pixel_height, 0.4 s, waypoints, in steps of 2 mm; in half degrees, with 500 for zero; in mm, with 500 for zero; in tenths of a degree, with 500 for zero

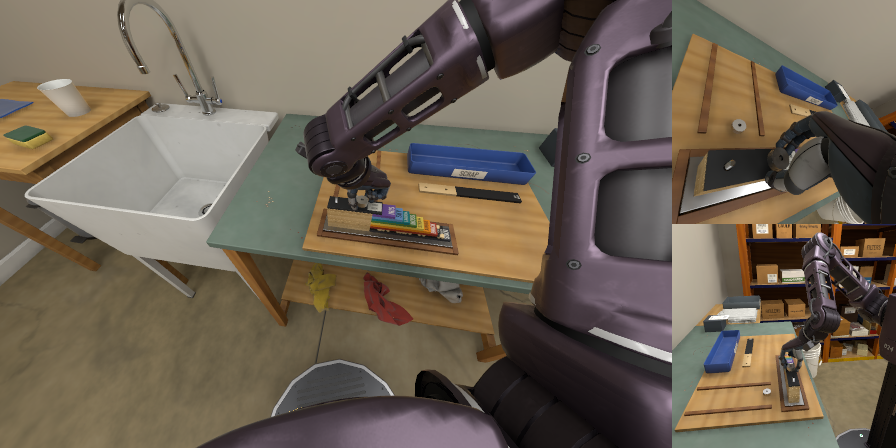R 57 347 337, 0 100 0, 76 0 65, 29, tips 13 18 104, 20 60 105, 5 60 105, -8 34 55, -18 33 50. Base. Camera 1304, 0 78 62, 100 0 0

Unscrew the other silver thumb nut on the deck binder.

R361199479500535500501t500500500i499500500m500500500r500500500l501500500 B500500500
